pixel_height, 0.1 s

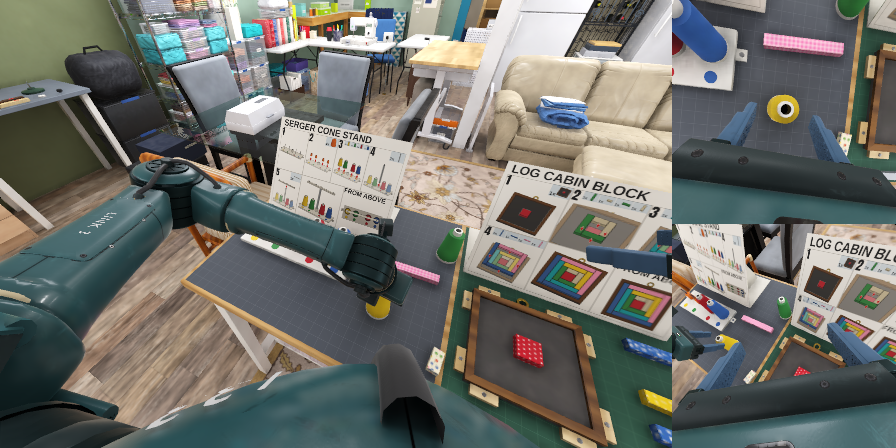R 389 244 211, -17 65 74, 97 0 23, 110. L 93 455 281, 23 90 37, 85 0 -53, 70. Base. Head 12 44. Camera 569, 0 70 72, 100 0 0

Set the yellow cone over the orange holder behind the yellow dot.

R636245325 L379290090500500500500 B500500500
